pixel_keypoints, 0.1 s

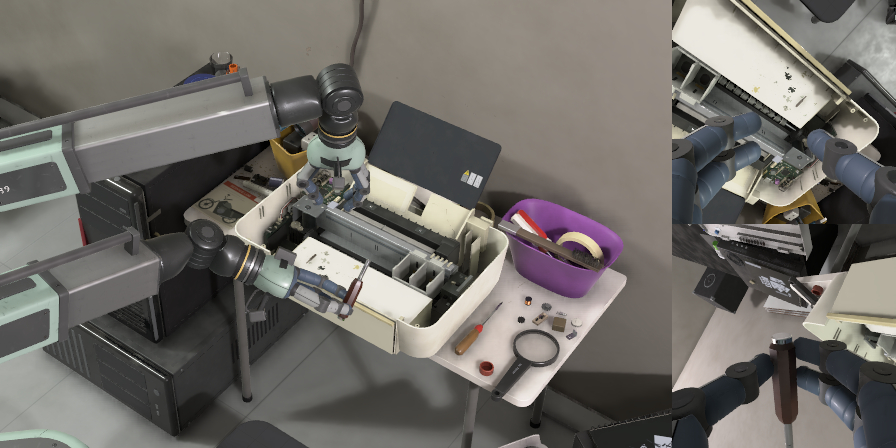R 10 129 1777, 90 40 19, -9 -24 97, 11, tips 0 -15 144, 12 13 146, -12 14 146. L -4 -43 1835, -4 63 78, -100 -3 -3, 32, tips 0 25 146, 12 -24 147, -12 -24 147. Camera 1964, 0 -74 -67

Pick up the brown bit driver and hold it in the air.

R437575500506622503504616497t500527485i500477489m500477489 L499385500462458500531461501t500537503i500463502m500462502
